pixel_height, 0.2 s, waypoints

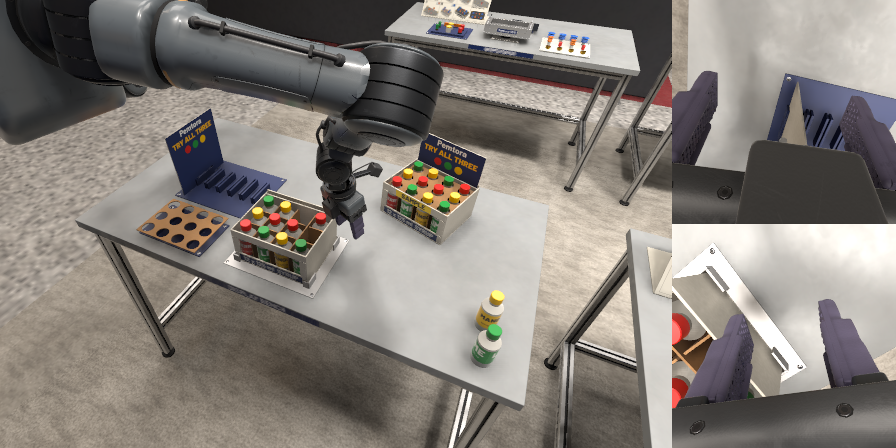R 38 653 689, 18 97 16, 64 0 -77, 50. L -409 541 1312, 4 100 5, 93 -2 -36, 94. Base. Camera 826, 1 68 73, 100 -1 0

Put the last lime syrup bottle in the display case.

R367235173500512500500 L209069285 B500500500
